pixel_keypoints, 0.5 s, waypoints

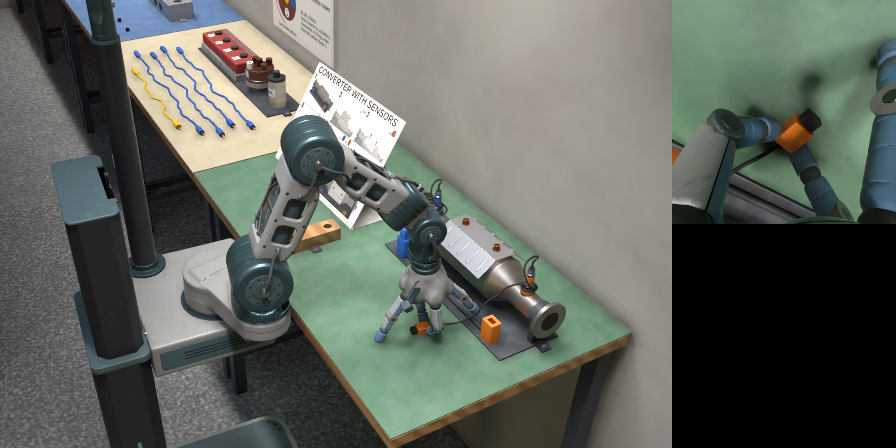R 193 210 1621, 10 80 60, -29 -55 78, 17, tips 0 -17 158, 107 0 151, 0 20 158, -107 0 151. Base. Camera 1118, 0 -82 -57

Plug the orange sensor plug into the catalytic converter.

R592568476597641477594631471t500506497i496500502m500490496r505500503 B500500500
